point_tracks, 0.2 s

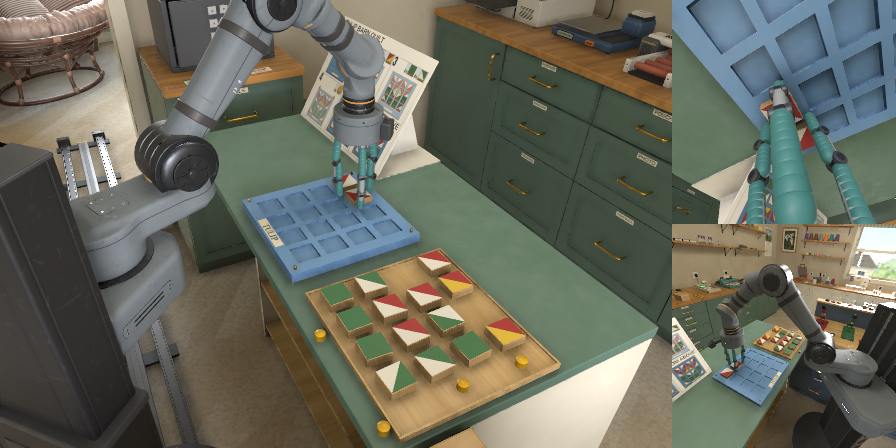R 45 -68 1179, 0 81 59, -75 39 -53, 61. Base. Camera 671, 0 -81 -58
0: (356.6, 142.6, 1.108)
1: (368.6, 185.2, 1.201)
2: (341.6, 198.4, 1.158)
base: (0.000, 0.000, 0.000)

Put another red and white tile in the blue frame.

0: (356.7, 137.5, 1.103)
1: (368.8, 180.8, 1.195)
2: (341.5, 193.8, 1.152)
